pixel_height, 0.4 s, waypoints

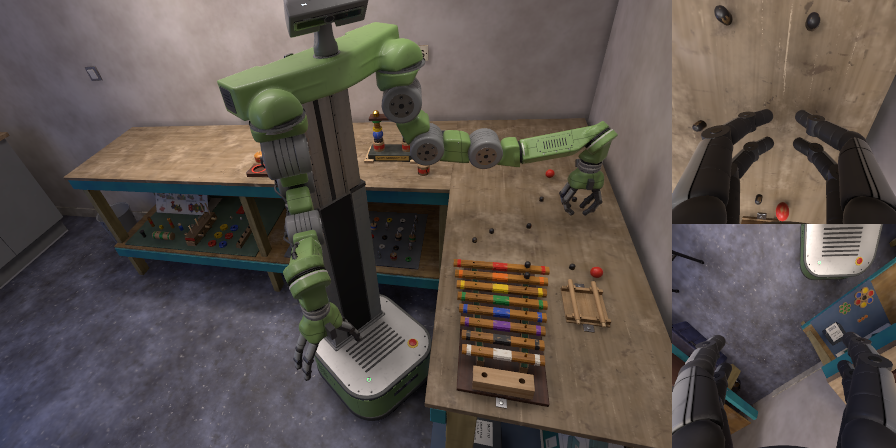R -145 810 541, 0 100 0, 80 0 60, 126, tips 18 -74 147, 18 74 147, -18 74 147, -18 -74 147. L 653 893 1042, -1 100 -1, 98 1 -19, 24, tips 18 20 147, 18 -20 146, -18 -20 147, -18 19 147. Base. Camera 955, -10 62 78, 99 15 0

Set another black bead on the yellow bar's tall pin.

R328349145 L577192047500529499501t500500500i500500500m500500500r500500500
